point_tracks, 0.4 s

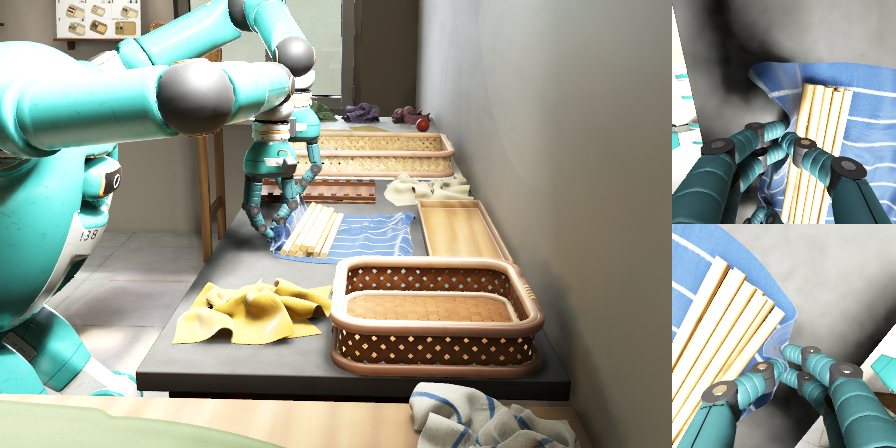R -109 7 1269, -3 97 24, -86 10 -51, 0, tips 0 -6 146, 12 7 148, -12 2 147. L -73 -66 1401, 0 96 27, 99 3 -10, 0, tips 0 6 146, 12 -7 147, -12 -5 147. Base. Camera 391, 0 -96 -27
0: (269.8, 155.4, 1.240)
1: (274.6, 226.7, 1.275)
2: (263.7, 227.9, 1.264)
3: (0.000, -0.006, 0.146)
4: (0.012, 0.007, 0.148)
5: (-0.012, 0.002, 0.147)
10: (294.0, 121.3, 1.369)
11: (300.3, 187.0, 1.400)
12: (289.5, 186.7, 1.403)
13: (0.000, 0.006, 0.146)
14: (0.012, -0.007, 0.147)
15: (-0.012, -0.005, 0.147)
base: (0.000, 0.000, 0.000)

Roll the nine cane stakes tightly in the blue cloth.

0: (265.1, 151.4, 1.224)
1: (272.9, 223.4, 1.258)
2: (260.9, 224.3, 1.253)
3: (0.000, 0.014, 0.135)
4: (0.012, -0.010, 0.140)
5: (-0.012, -0.011, 0.140)
10: (294.0, 121.8, 1.369)
11: (300.3, 187.5, 1.401)
12: (289.5, 187.2, 1.403)
13: (0.000, -0.013, 0.136)
14: (0.012, 0.007, 0.140)
15: (-0.012, 0.008, 0.140)
